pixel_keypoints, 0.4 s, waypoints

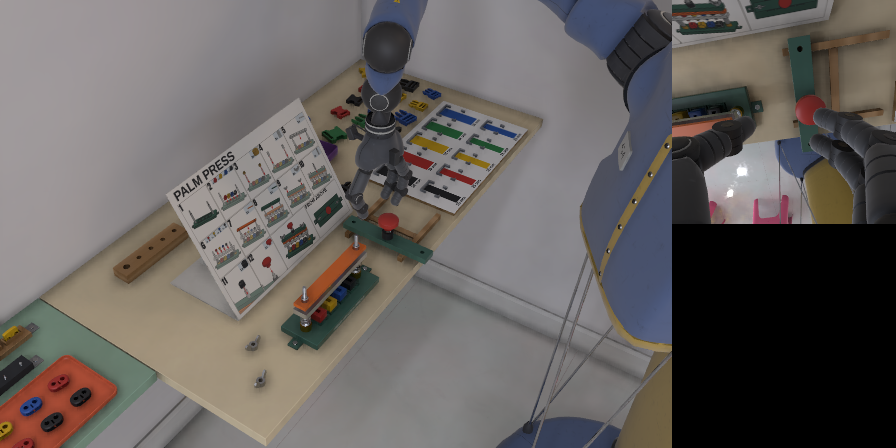R 87 -46 1589, 0 76 65, 73 -44 52, 60, tips 0 -42 176, 15 40 178, -15 40 178. Camera 1156, 0 -76 -65

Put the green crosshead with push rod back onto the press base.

R550392523536475519558445526t500500500i500500500m500500500
